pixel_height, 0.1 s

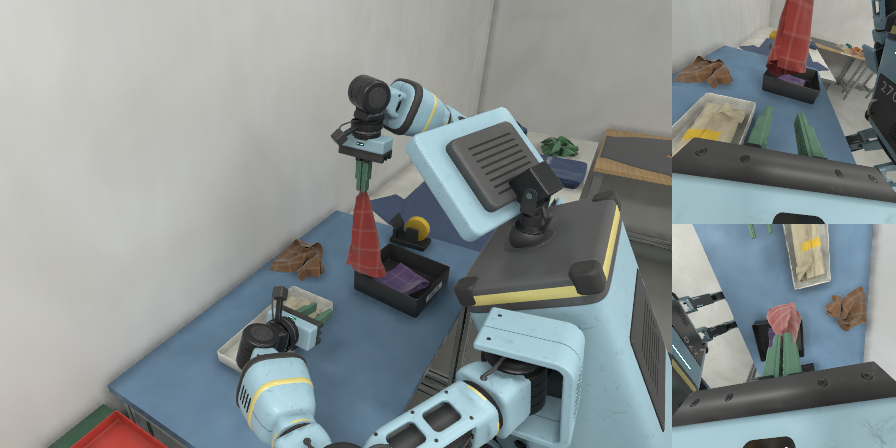R 58 442 939, -4 100 -2, -84 -3 54, 2. L -41 673 769, 52 28 81, 84 0 -54, 32. Base. Camera 821, 0 50 86, 100 1 0

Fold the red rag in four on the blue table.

R359189372500500497498 L321307148506500496500 B500500500
